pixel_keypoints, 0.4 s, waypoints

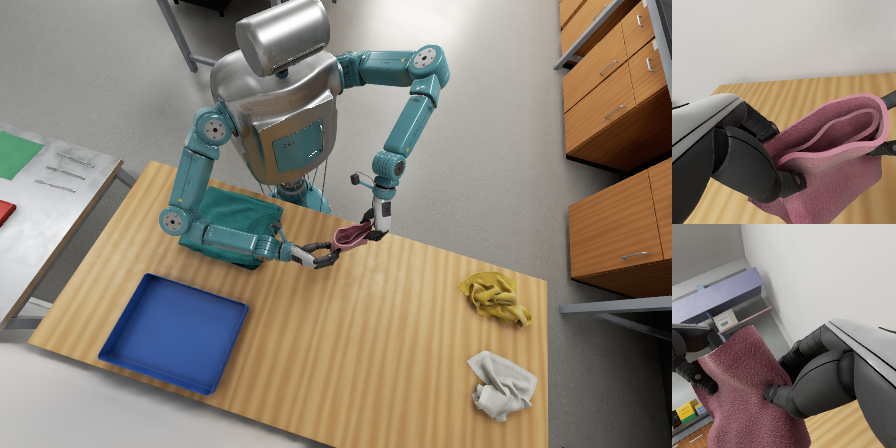R -5 76 833, 91 -31 29, 42 66 -63, 4, tips 19 41 123, 21 65 126, 5 56 126. L 89 28 816, -41 46 78, -39 -87 31, 10, tips 14 -30 125, 21 -55 126, 4 -54 127. Base. Camera 1887, 7 -36 -93

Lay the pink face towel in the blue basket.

R462555500494524513501545487t493472500i499509498m499519497 L549483500527508498529516502t501495499i500503499m500503498 B500500500
